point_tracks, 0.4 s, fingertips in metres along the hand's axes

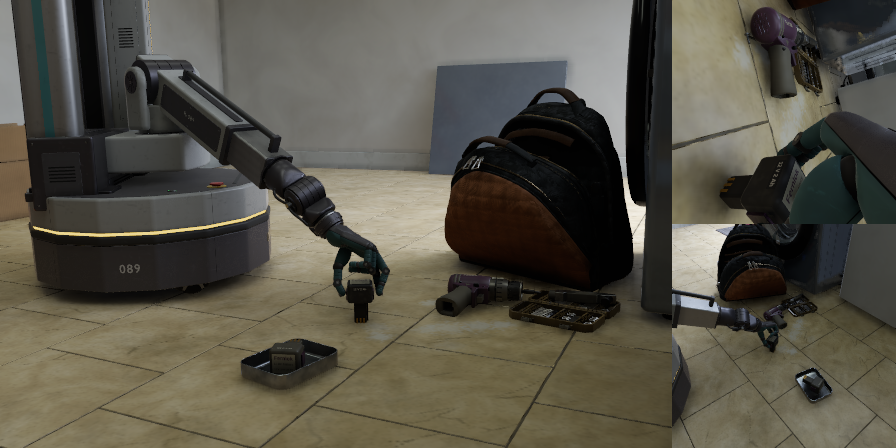R 51 135 1461, 2 97 -25, 100 -3 -3, 61, tips 15 10 122, 24 87 123, 6 86 123, -8 31 78, -18 32 70. Camera 478, -3 -98 -19
0: (357.9, 231.8, 1.491)
1: (339.8, 288.8, 1.462)
2: (379.2, 287.8, 1.459)
3 thumb: (0.015, 0.010, 0.122)
4 index: (0.024, 0.087, 0.123)
5 middle: (0.006, 0.086, 0.123)
6 ring: (-0.008, 0.031, 0.078)
7 little: (-0.018, 0.032, 0.070)

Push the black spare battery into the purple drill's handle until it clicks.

0: (357.9, 231.8, 1.491)
1: (345.4, 288.6, 1.462)
2: (373.6, 287.9, 1.460)
3 thumb: (0.016, 0.023, 0.121)
4 index: (0.023, 0.081, 0.123)
5 middle: (0.006, 0.077, 0.122)
6 ring: (-0.008, 0.029, 0.072)
7 little: (-0.016, 0.031, 0.064)
